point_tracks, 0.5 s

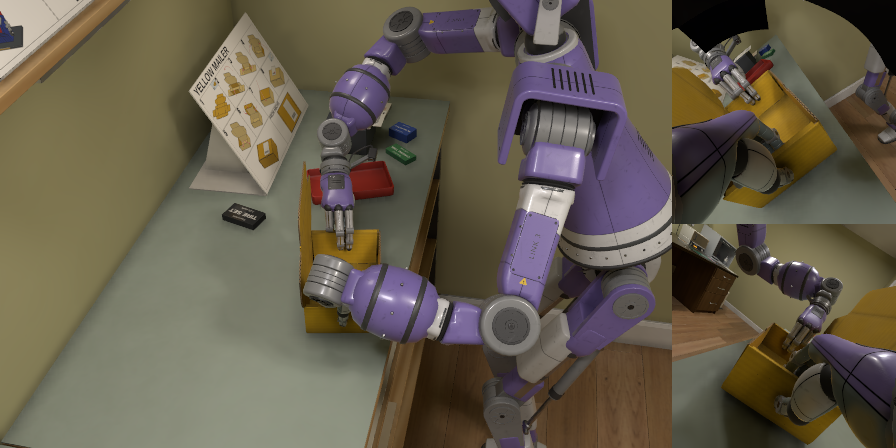R 18 34 1676, 4 96 27, -1 27 -96, 13, tips 15 43 122, 23 71 125, 6 71 125, -10 41 60. L 12 178 1502, -1 78 63, -10 62 -78, 3, tips 16 -47 123, 24 -66 124, 7 -65 124, -10 -43 55. Base. Camera 1921, -4 -79 -61
0: (341.7, 182.7, 1.644)
1: (343.8, 237.2, 1.692)
2: (343.8, 241.7, 1.660)
3: (0.015, 0.043, 0.122)
4: (0.023, 0.071, 0.125)
5: (0.006, 0.071, 0.125)
6: (-0.010, 0.041, 0.060)
10: (342.4, 271.1, 1.427)
11: (341.1, 323.8, 1.493)
12: (342.2, 314.9, 1.511)
13: (0.016, -0.047, 0.123)
14: (0.024, -0.066, 0.124)
15: (0.007, -0.065, 0.124)
16: (-0.010, -0.043, 0.055)
base: (0.000, 0.000, 0.000)

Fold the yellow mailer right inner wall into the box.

0: (340.8, 181.2, 1.656)
1: (343.1, 238.3, 1.684)
2: (343.0, 239.9, 1.664)
3: (0.019, 0.068, 0.109)
4: (0.022, 0.056, 0.121)
5: (0.005, 0.057, 0.119)
6: (-0.010, 0.043, 0.056)
10: (342.4, 277.0, 1.437)
11: (342.4, 329.1, 1.503)
12: (343.3, 321.5, 1.519)
13: (0.020, -0.076, 0.106)
14: (0.021, -0.051, 0.120)
15: (0.006, -0.051, 0.119)
16: (-0.010, -0.042, 0.056)
